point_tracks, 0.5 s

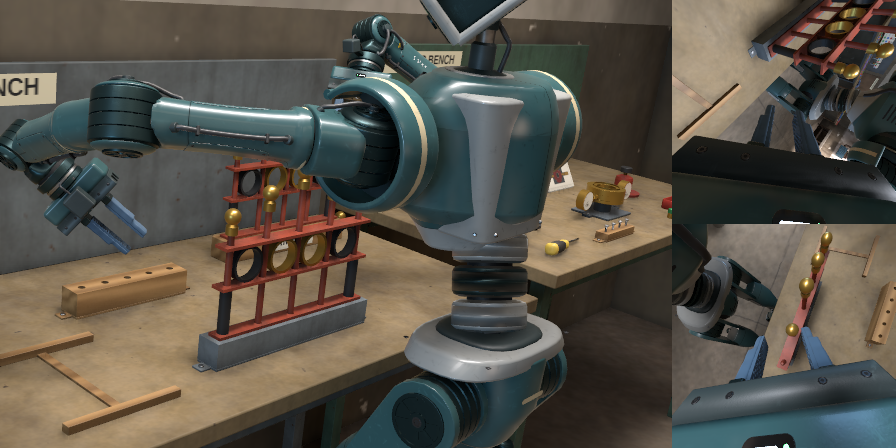R 25 -163 1658, -21 93 -30, -97 -17 15, 48. L -314 21 1404, 70 65 30, 70 -70 -10, 26. Base. Camera 700, 12 -95 -29
0: (362.3, 74.3, 1.695)
1: (367.4, 135.8, 1.653)
2: (330.7, 130.0, 1.663)
10: (68.2, 184.5, 1.368)
11: (140.1, 226.0, 1.402)
12: (119.5, 247.3, 1.407)
base: (0.000, 0.000, 0.000)

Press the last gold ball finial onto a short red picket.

0: (362.6, 74.3, 1.695)
1: (367.6, 135.8, 1.653)
2: (331.0, 130.0, 1.664)
10: (68.7, 184.1, 1.368)
11: (140.5, 225.7, 1.402)
12: (119.9, 247.0, 1.407)
base: (-0.020, -0.069, 0.080)
